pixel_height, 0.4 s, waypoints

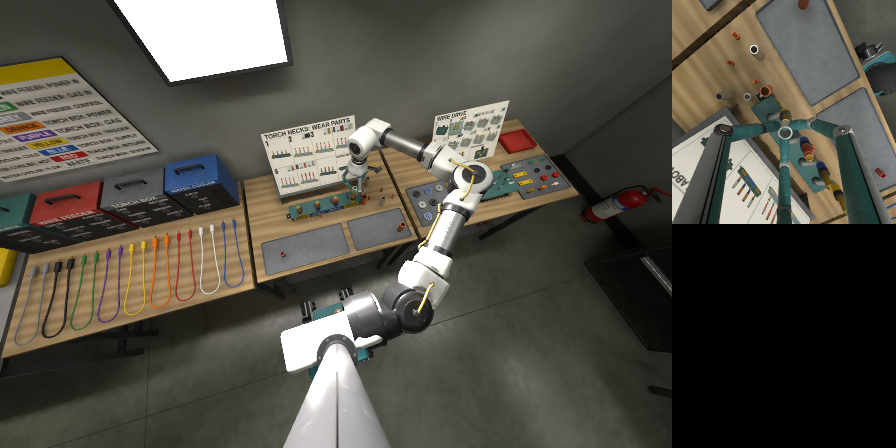R 84 879 561, 0 100 0, -74 0 -68, 16, tips 0 -12 199, 13 8 199, -13 8 199. Base. Camera 1080, 0 92 40, 100 0 0

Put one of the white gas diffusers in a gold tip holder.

R354189192499500501485t500509497i486492495m512492495 B500500500
